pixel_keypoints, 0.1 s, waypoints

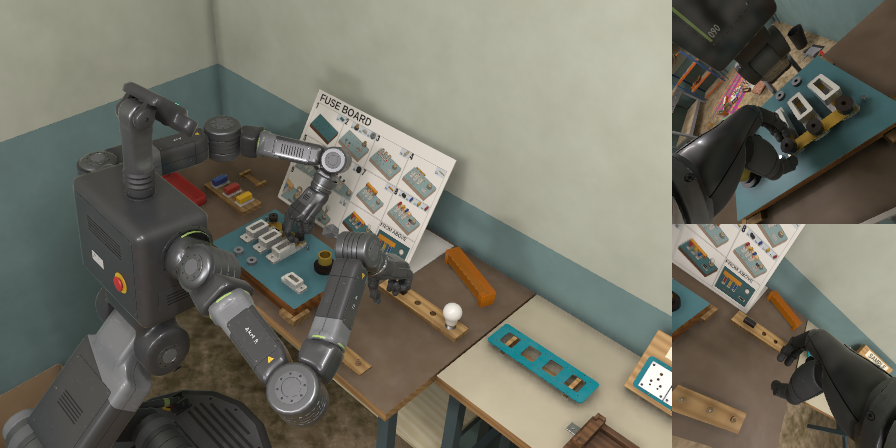R 108 152 1591, -1 78 62, 74 -41 53, 31, tips 15 24 124, 23 69 125, 6 70 125, -10 40 66, -22 39 60. L -92 25 1905, -1 79 62, 78 -38 49, 31, tips 16 -24 124, 24 -70 125, 7 -70 125, -10 -41 59, -22 -41 53. Base. Camera 1272, 1 -79 -62

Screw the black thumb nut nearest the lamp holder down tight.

R551540500539611499557593501t499500500m500501500r500500500l500500500 L463457499466501504462521493t499500500i500500501m500500500r500500503l501502505 B500500500
